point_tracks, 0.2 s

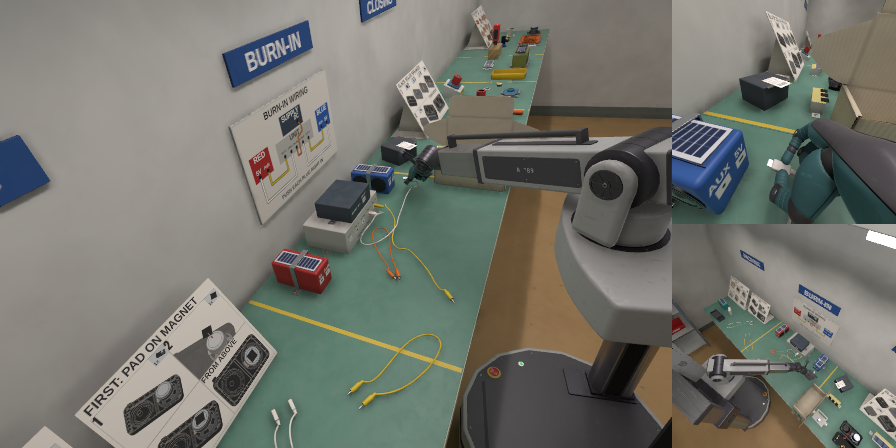R 282 -168 1450, -36 58 73, 51 -52 68, 0, tips 18 35 105, 21 57 104, 7 32 69, -8 29 63, -17 31 56. Base. Camera 785, -15 -80 -58
0: (423.4, 158.4, 1.363)
1: (406.0, 181.3, 1.443)
2: (407.9, 179.1, 1.456)
3: (0.018, 0.035, 0.105)
4: (0.021, 0.057, 0.104)
5: (0.007, 0.032, 0.069)
6: (-0.008, 0.029, 0.063)
7: (-0.017, 0.031, 0.056)
base: (0.000, 0.000, 0.000)

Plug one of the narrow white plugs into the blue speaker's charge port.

0: (422.5, 158.0, 1.364)
1: (405.5, 181.3, 1.444)
2: (407.5, 179.0, 1.458)
3: (0.018, 0.045, 0.098)
4: (0.021, 0.046, 0.097)
6: (-0.008, 0.029, 0.062)
7: (-0.017, 0.032, 0.056)
